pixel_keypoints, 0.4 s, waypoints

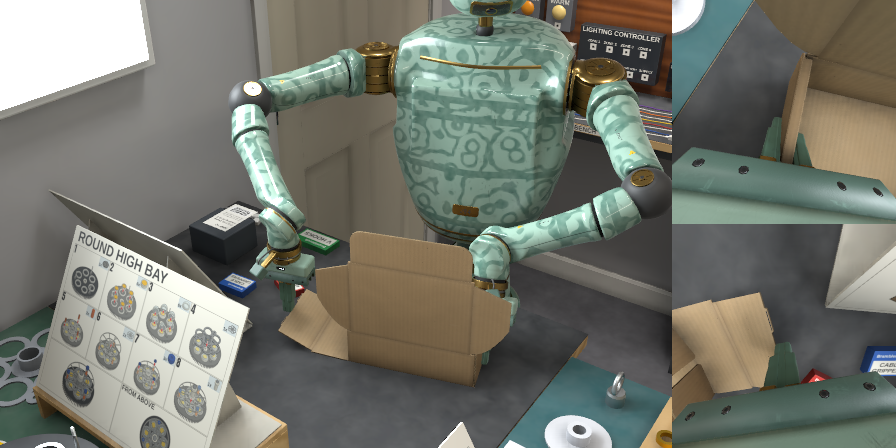R -99 169 1623, 3 86 51, -94 -16 32, 0. L 277 255 1493, -11 99 11, -94 -14 32, 9. Base. Camera 1000, -4 -86 -50

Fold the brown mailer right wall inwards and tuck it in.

R444553504453626504445623504 L650612503635701503647704504 B500500500
